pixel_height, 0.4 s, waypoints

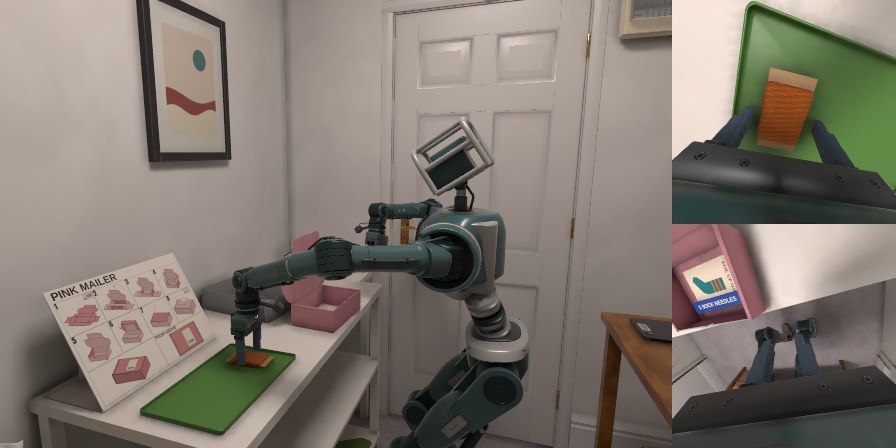R 141 422 1575, -10 97 -24, 40 26 88, 30. L -242 541 1095, -1 100 0, -27 0 -96, 81. Base. Camera 574, 0 17 99, 100 1 0

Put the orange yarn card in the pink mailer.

R372264152 L249357018500500500500 B500500500
